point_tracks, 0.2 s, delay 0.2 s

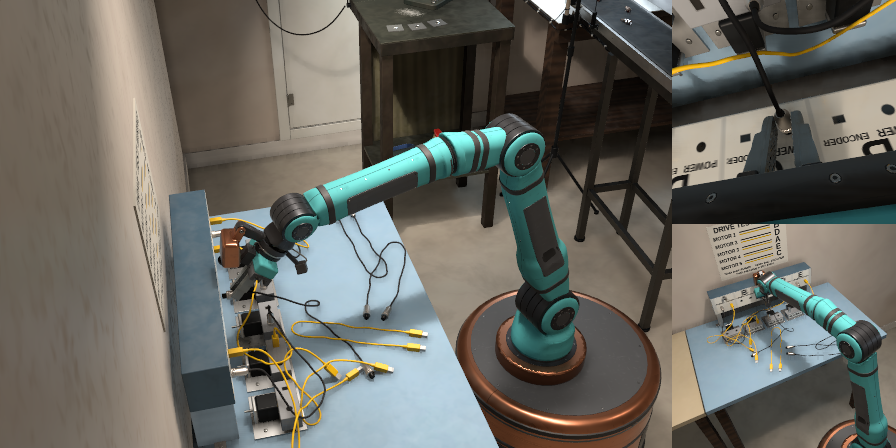R -220 147 1713, -59 72 37, 20 57 -79, 17. Base. Camera 1283, -4 -81 -59
0: (265.9, 251.2, 1.669)
1: (235.2, 284.0, 1.728)
2: (236.8, 294.6, 1.699)
base: (0.000, 0.000, 0.000)

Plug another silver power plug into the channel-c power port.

0: (260.4, 251.7, 1.667)
1: (230.1, 286.9, 1.719)
2: (231.0, 292.8, 1.703)
